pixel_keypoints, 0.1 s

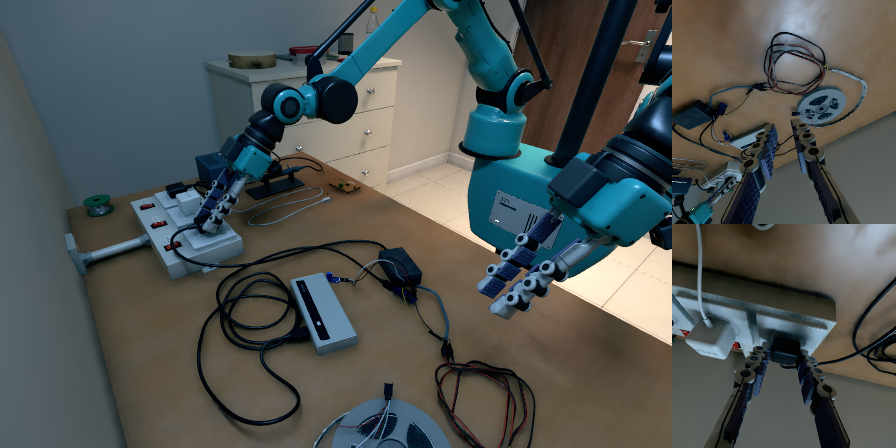R -244 -14 681, -57 82 10, 57 48 -67, 35. L 187 76 399, -51 75 43, 6 53 -85, 22. Camera 429, 1 -85 -53

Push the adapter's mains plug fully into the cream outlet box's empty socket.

R405416504368485502376502511 L749479500672621500655582500
